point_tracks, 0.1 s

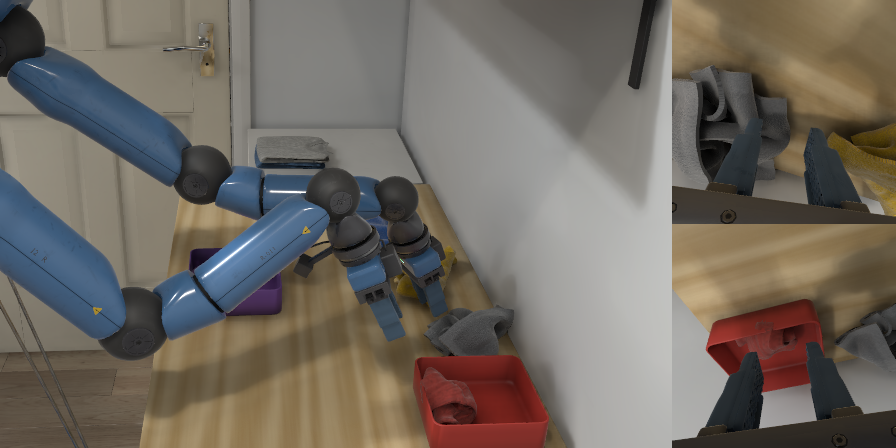R 83 145 1242, 39 83 41, -2 -43 90, 39. L 170 137 1485, 33 79 52, -37 -39 84, 38. Base. Camera 1590, 3 -90 -43
0: (360.7, 255.1, 1.193)
1: (393.1, 331.8, 1.215)
2: (389.9, 310.2, 1.269)
10: (412.1, 247.5, 1.423)
11: (423.4, 292.6, 1.509)
12: (439.0, 308.1, 1.460)
base: (0.000, 0.000, 0.000)

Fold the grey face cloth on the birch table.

0: (360.8, 255.1, 1.194)
1: (393.2, 331.8, 1.216)
2: (390.0, 310.2, 1.269)
10: (413.0, 254.8, 1.441)
11: (425.8, 300.0, 1.525)
12: (441.1, 313.7, 1.478)
